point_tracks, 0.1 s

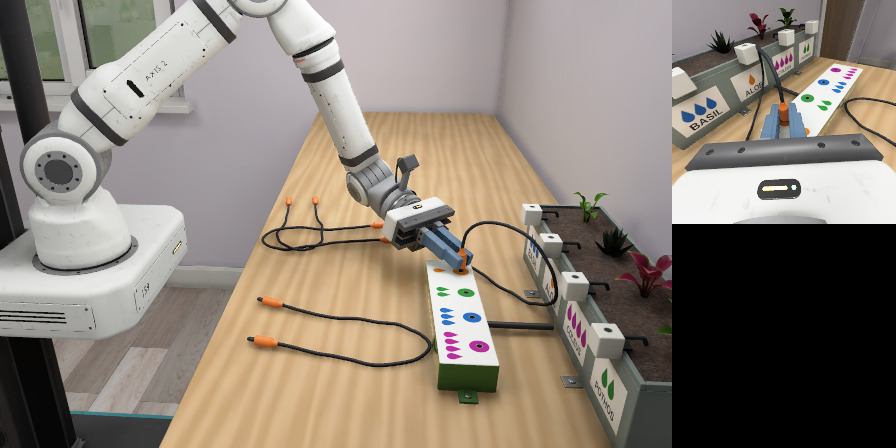R 188 52 868, 57 57 -60, -81 24 -54, 12. Base. Camera 464, 0 -91 -41
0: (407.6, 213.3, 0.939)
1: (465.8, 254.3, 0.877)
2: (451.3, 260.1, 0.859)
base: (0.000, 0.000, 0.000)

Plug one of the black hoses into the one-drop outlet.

0: (407.9, 217.9, 0.942)
1: (462.6, 261.7, 0.878)
2: (453.5, 265.3, 0.867)
